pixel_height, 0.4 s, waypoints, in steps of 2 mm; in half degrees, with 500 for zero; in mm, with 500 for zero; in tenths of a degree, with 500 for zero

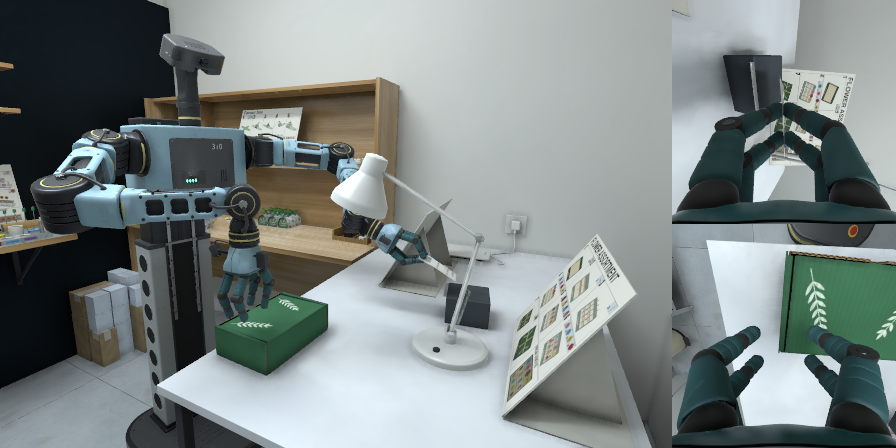R -181 327 705, 0 100 0, 44 1 90, 48, tips 19 -32 131, 19 32 131, -19 32 131, -19 -32 131. L 242 300 985, 85 42 -32, 40 -91 -15, 0, tips 19 4 130, 19 -7 129, -19 -5 130, -19 6 130. Base. Camera 1212, 0 21 98, 100 -1 0

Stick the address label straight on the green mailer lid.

R247306442500500500499t500501499i500499499m500500500r500501500 L381253459501505502500t500488493i500516491m500520488r500482490 B500500500
